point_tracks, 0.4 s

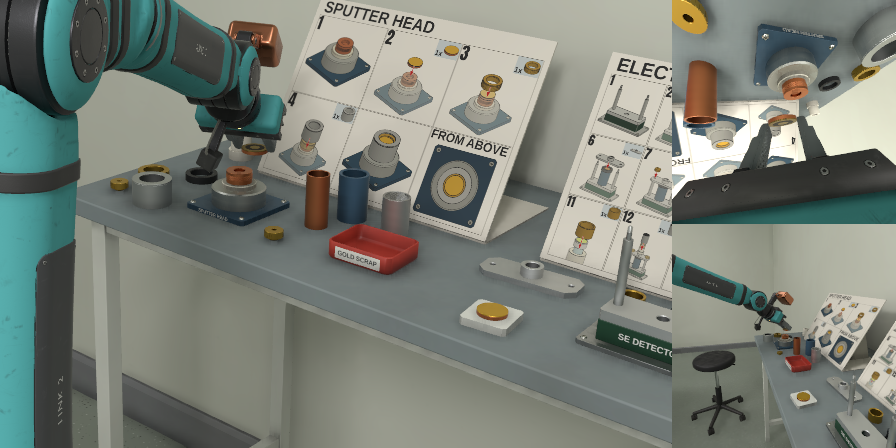R -116 -118 1589, 12 31 94, -98 -12 16, 37. Camera 600, 5 -93 -37
0: (236.4, 105.9, 1.475)
1: (273.0, 142.3, 1.584)
2: (234.2, 137.9, 1.593)

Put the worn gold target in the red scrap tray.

0: (294.1, 117.2, 1.410)
1: (333.8, 156.1, 1.514)
2: (301.4, 150.9, 1.527)
